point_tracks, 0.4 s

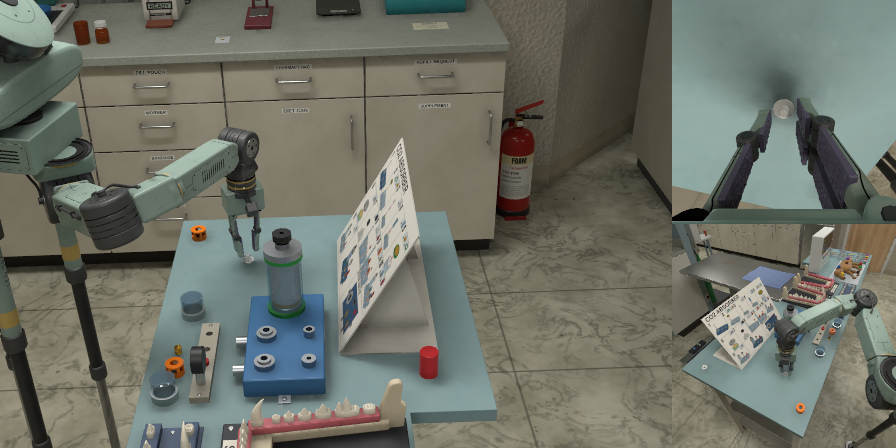R -200 45 2002, 2 86 50, -93 20 -30, 27. Base. Camera 1090, -3 -86 -50
0: (241.8, 196.2, 1.941)
1: (255.9, 241.0, 2.009)
2: (235.9, 245.3, 1.995)
base: (0.000, 0.000, 0.000)

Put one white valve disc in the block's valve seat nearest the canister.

0: (242.7, 202.8, 1.950)
1: (257.0, 246.9, 2.018)
2: (237.2, 251.5, 2.004)
